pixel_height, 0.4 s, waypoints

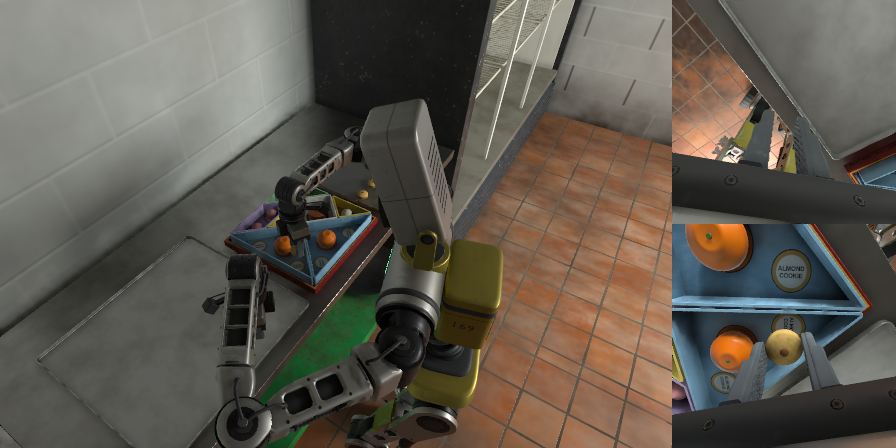R -124 946 863, 1 100 0, 44 0 -90, 36. L -189 900 573, 0 100 0, -14 0 99, 22. Base. Camera 1031, -1 70 71, 100 1 0

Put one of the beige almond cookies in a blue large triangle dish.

R295256054499499501498 L258327132 B500500500
